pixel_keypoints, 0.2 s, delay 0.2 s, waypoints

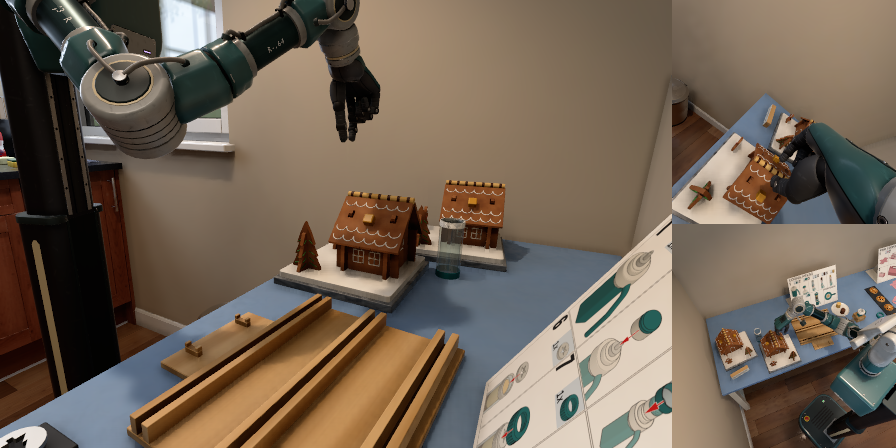R 23 -172 710, 0 97 25, 44 -23 87, 12, tips 15 28 125, 15 65 126, 7 44 74, -10 40 66, -22 39 60. Base. Camera 308, 2 -97 -25

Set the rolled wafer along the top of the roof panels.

R507256494504358498509357491t500500500i500499500m500500500r500500500l500500500 B501500500
